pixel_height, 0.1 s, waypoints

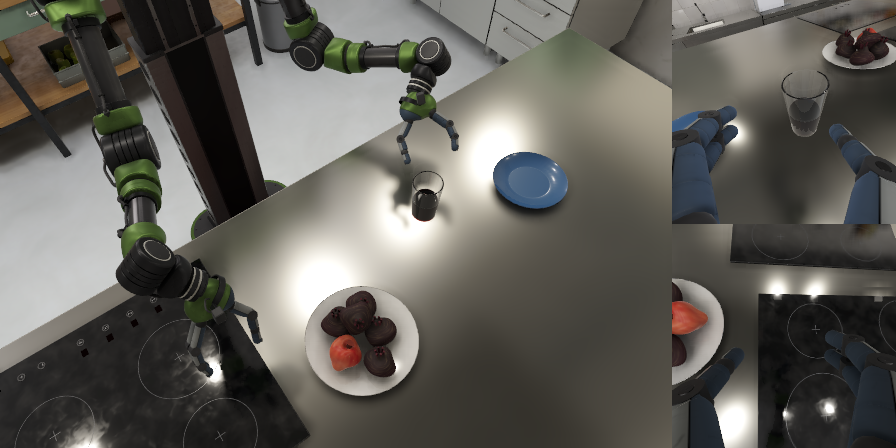R -247 904 325, 24 80 -54, -79 -16 -59, 89, tips 0 -54 146, 12 53 147, -12 53 147. L 181 928 830, 23 47 -85, -97 21 -14, 102, tips 0 60 145, 12 -59 146, -12 -59 146. Camera 1060, -5 83 56, 100 5 0

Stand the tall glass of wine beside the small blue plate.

R263337161514531482501t500499500i500500500m500500500 L415155129495491524499t500500500i500500500m500500500
